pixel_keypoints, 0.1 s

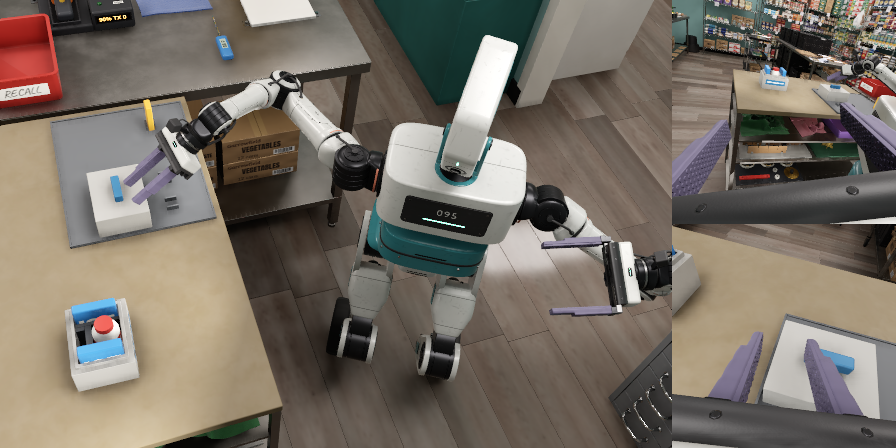R -473 -80 1685, -76 62 17, -48 -72 50, 49. L 447 111 1480, -100 5 1, -4 -96 28, 128. Base. Camera 1471, 10 -61 -79

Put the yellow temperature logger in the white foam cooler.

R340377519308438520299409520 L771575500 B500500500
